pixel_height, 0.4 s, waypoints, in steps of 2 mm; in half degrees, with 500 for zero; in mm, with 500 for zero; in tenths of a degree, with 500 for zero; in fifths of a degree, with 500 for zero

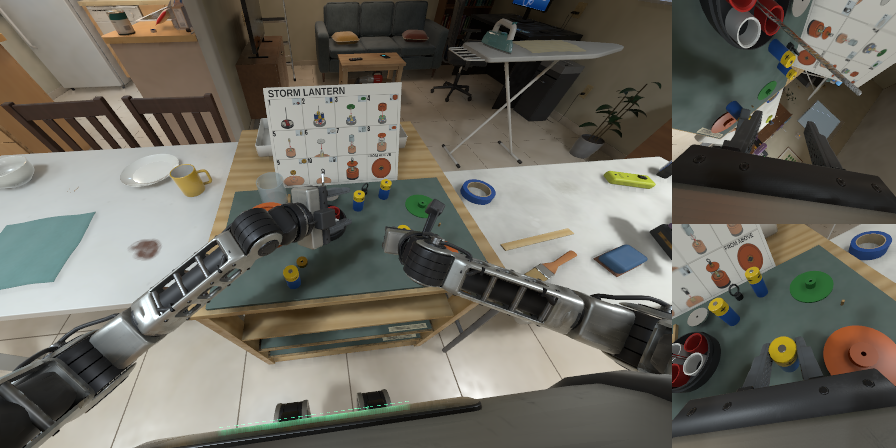R 167 448 336, 10 64 76, 99 4 -16, 32. L 18 359 340, 67 39 64, -6 -82 57, 59. Base. Head -6 51. Camera 1326, 0 78 63, 100 0 0

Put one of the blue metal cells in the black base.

R398218457485510553490 L343206484 B500500500
